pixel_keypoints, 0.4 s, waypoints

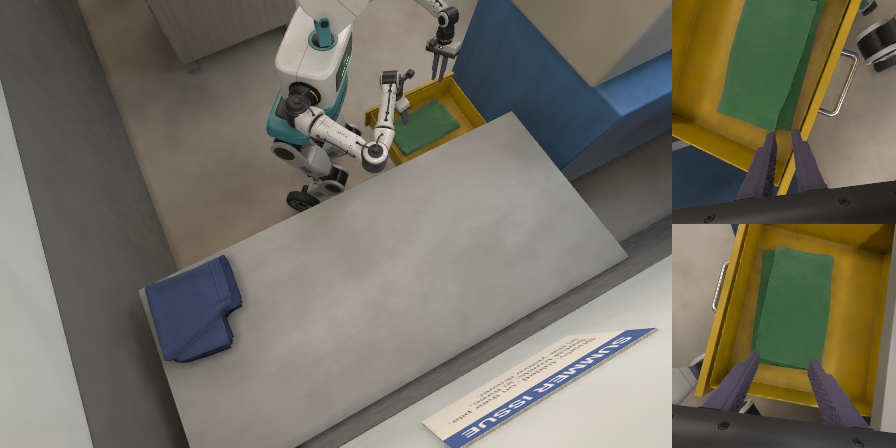R 266 -450 1539, 30 19 93, 51 80 -33, 68. L 443 -641 1631, 6 56 83, -81 -45 37, 21. Base. Camera 2154, -2 -33 -94

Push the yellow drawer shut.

R558312481557323483570346481 L598233513592273505599275508 B500500500
